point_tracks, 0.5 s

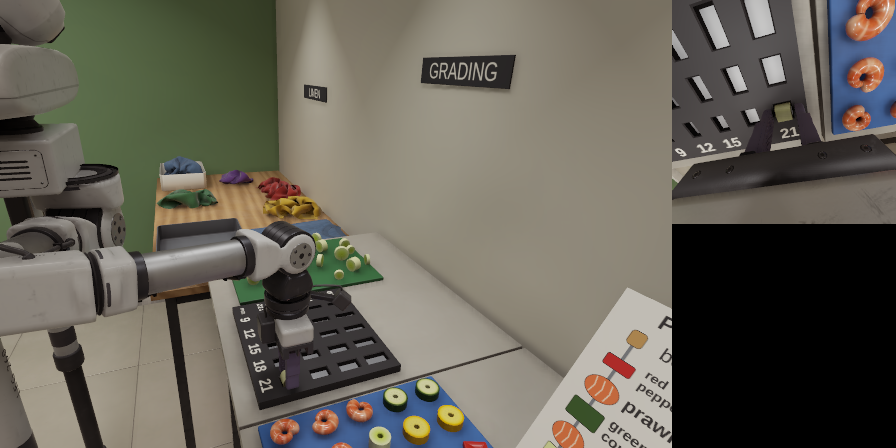R -77 242 651, -3 93 36, 37 34 -86, 31. Base. Camera 492, 3 -93 -36
0: (286.9, 308.2, 0.609)
1: (283.8, 361.2, 0.673)
2: (292.2, 381.8, 0.629)
base: (0.000, 0.000, 0.000)

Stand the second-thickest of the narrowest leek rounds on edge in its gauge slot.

0: (285.9, 293.1, 0.609)
1: (283.0, 347.5, 0.673)
2: (291.2, 367.2, 0.629)
